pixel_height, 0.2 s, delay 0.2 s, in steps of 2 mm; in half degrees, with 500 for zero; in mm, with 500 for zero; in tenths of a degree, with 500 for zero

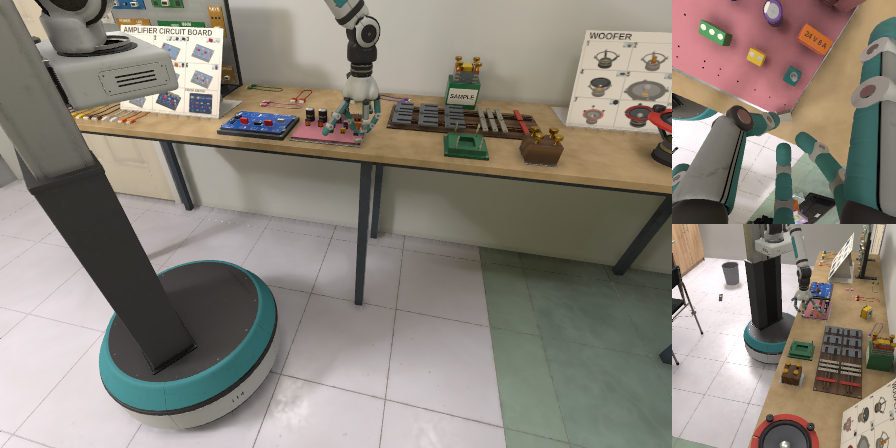R 67 399 947, 0 100 0, 78 0 -63, 26, tips 0 -21 147, 109 -36 133, 13 17 147, -13 17 147, -112 -37 129. Base. Camera 1239, 0 63 78, 100 1 0

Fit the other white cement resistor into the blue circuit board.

R359128419500416500501t500500500i504499496m500500500r500501500l500500500
